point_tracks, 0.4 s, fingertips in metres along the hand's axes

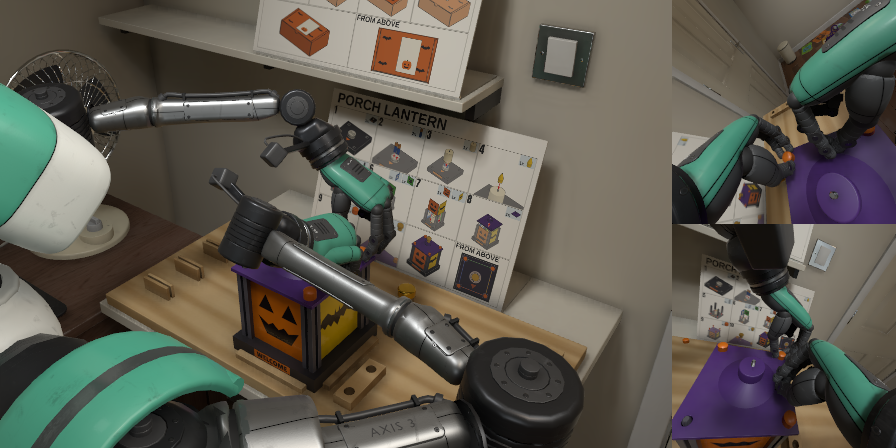R -16 58 929, 0 56 83, 82 -48 32, 0, tips 15 41 124, 24 50 125, 6 50 125, -10 41 65, -22 39 59. L 36 35 979, 1 86 51, -90 -22 38, 9, tips 16 -35 124, 24 -59 125, 6 -58 125, -10 -43 56, -22 -42 51. Base. Camera 1556, 0 -86 -52
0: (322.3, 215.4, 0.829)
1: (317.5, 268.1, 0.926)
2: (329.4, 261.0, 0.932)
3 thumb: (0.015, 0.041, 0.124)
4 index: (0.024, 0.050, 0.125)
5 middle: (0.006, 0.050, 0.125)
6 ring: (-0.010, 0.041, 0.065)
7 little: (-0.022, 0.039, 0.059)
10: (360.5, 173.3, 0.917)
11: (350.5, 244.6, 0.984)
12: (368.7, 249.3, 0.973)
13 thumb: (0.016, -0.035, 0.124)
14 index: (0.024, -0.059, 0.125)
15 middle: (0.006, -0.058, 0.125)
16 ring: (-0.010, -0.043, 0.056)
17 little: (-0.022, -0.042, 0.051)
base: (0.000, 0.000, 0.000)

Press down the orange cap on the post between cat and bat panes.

0: (323.0, 223.6, 0.834)
1: (318.1, 275.2, 0.930)
2: (330.0, 268.0, 0.937)
3 thumb: (0.015, 0.045, 0.123)
4 index: (0.023, 0.048, 0.124)
5 middle: (0.006, 0.048, 0.124)
6 ring: (-0.010, 0.040, 0.061)
7 little: (-0.020, 0.039, 0.056)
10: (360.7, 172.9, 0.917)
11: (353.5, 244.9, 0.982)
12: (366.0, 248.1, 0.975)
13 thumb: (0.012, -0.047, 0.120)
14 index: (0.022, -0.051, 0.123)
15 middle: (0.006, -0.053, 0.123)
16 ring: (-0.011, -0.043, 0.056)
17 little: (-0.022, -0.042, 0.050)
